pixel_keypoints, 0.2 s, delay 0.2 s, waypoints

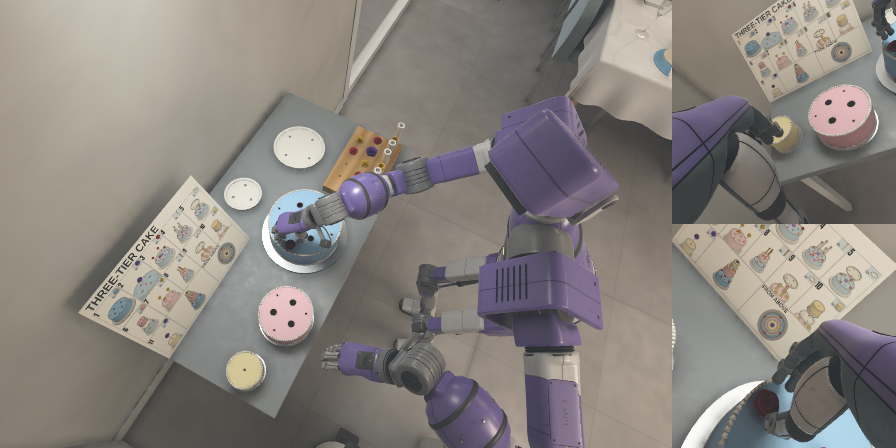R -133 45 1130, -9 43 90, -99 -14 -3, 31, tips 15 22 124, 24 68 126, 6 68 125, -10 43 56. L 38 308 879, -8 43 90, 98 22 -1, 96, tips 15 12 123, 21 -106 124, 4 -106 125, -13 -107 122. Base. Camera 1901, 8 -43 -90

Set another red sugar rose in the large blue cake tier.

R470453513482486512455481511t500487500i499517500m500517500r500498509 L523689501 B500500500
